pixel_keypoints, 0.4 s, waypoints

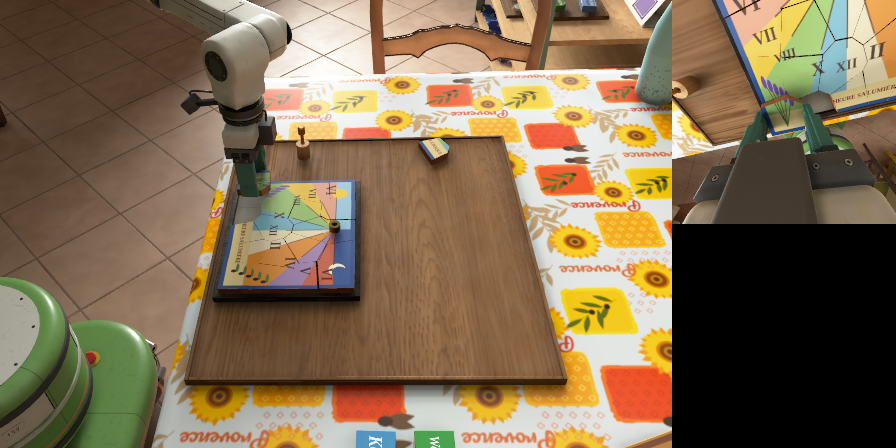R -137 -77 1124, 5 74 68, -12 68 -73, 52. Base. Camera 759, -4 -74 -68

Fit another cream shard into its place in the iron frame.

R404345509419417506411451512 B500500500
